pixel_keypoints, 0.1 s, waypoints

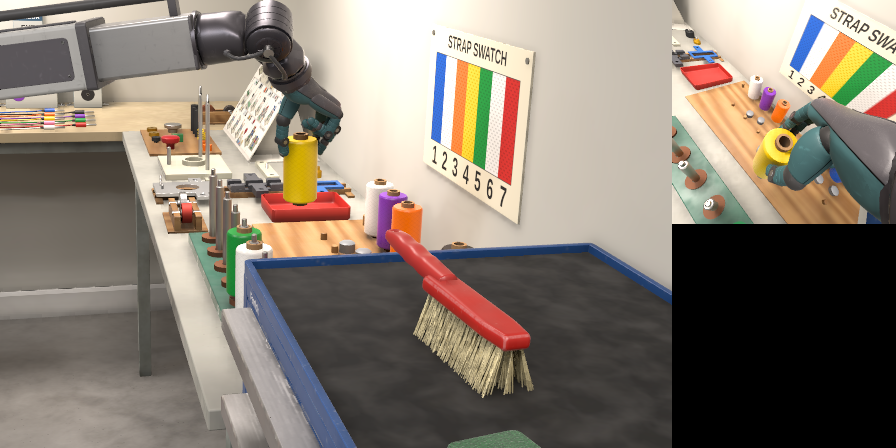R -53 -124 1577, -20 86 48, 81 -13 58, 47, tips 15 15 122, 24 77 123, 6 76 123, -8 28 64, -17 31 56. Base. Camera 589, 4 -96 -28

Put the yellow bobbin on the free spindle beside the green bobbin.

R427255495399362495425359492t502524495i499488499m500488497r500500499l500500500 B501500500
